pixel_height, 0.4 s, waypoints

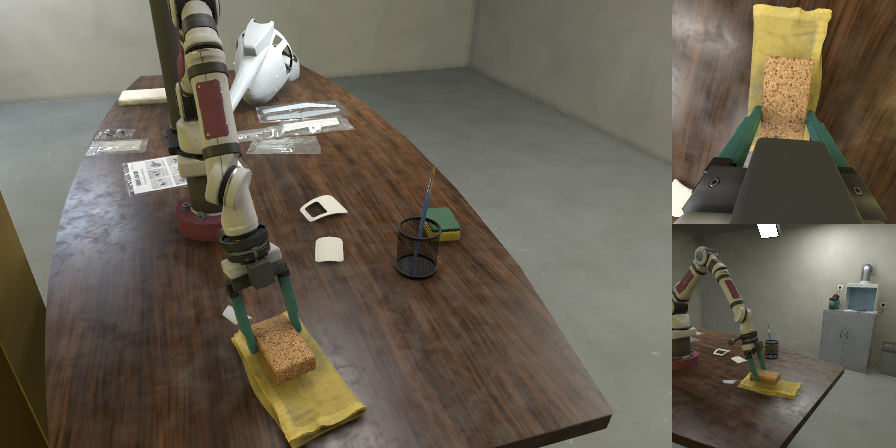R -98 550 585, 22 96 -20, -86 9 -51, 63. Camera 603, 0 52 86, 100 0 0

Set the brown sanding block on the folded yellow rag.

R253321055501500500494
